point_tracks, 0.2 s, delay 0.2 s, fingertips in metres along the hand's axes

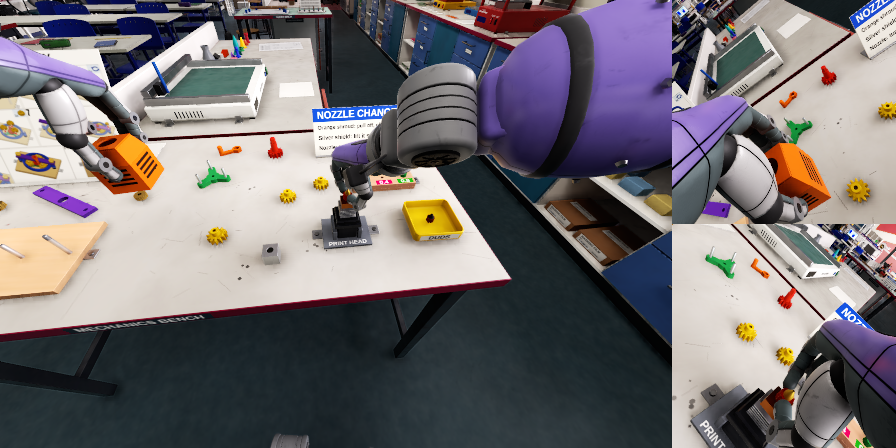R 21 -47 418, -3 60 80, -47 -72 51, 5, tips 18 33 106, 18 61 108, 6 44 74, -10 40 66. L -281 -87 304, 0 66 75, 12 74 -66, 45, tips 16 -18 125, 24 -78 126, 6 -78 125, -10 -44 55. Camera 378, 0 -66 -75
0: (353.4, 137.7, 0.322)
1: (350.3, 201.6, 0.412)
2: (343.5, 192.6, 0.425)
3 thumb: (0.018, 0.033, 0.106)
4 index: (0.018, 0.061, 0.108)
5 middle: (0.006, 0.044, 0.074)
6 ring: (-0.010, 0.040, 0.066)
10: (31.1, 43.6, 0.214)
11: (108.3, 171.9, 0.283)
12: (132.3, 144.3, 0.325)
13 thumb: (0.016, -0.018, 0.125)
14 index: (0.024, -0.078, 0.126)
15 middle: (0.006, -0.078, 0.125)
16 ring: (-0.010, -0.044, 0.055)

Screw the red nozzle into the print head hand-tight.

0: (354.0, 137.3, 0.324)
1: (350.1, 200.6, 0.414)
2: (343.4, 192.6, 0.425)
3 thumb: (0.018, 0.034, 0.105)
4 index: (0.018, 0.057, 0.106)
10: (30.9, 43.9, 0.214)
11: (111.3, 168.4, 0.288)
12: (129.6, 147.3, 0.320)
13 thumb: (0.017, -0.038, 0.121)
14 index: (0.023, -0.068, 0.124)
15 middle: (0.006, -0.070, 0.123)
